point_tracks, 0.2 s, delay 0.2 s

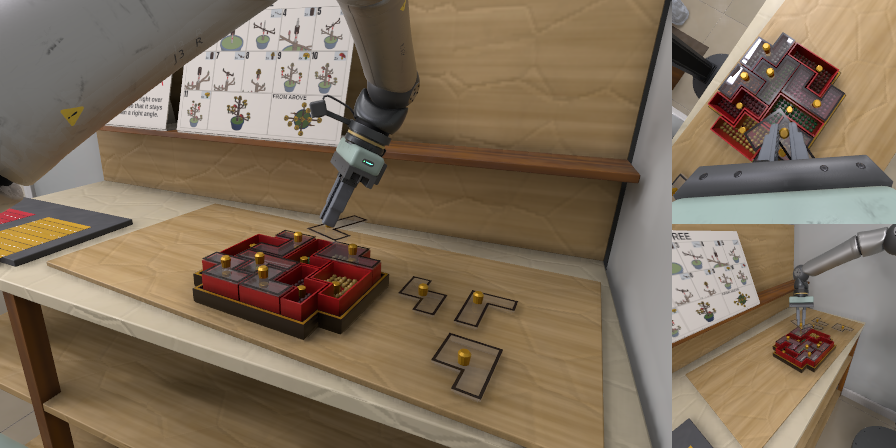R -10 -13 704, -43 88 23, -19 -33 92, 13. Base. Camera 346, 1 -94 -33
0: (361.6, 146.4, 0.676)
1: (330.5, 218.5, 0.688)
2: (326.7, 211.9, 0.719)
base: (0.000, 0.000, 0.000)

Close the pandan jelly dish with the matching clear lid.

0: (331.3, 162.3, 0.706)
1: (306.4, 233.0, 0.710)
2: (300.7, 229.1, 0.726)
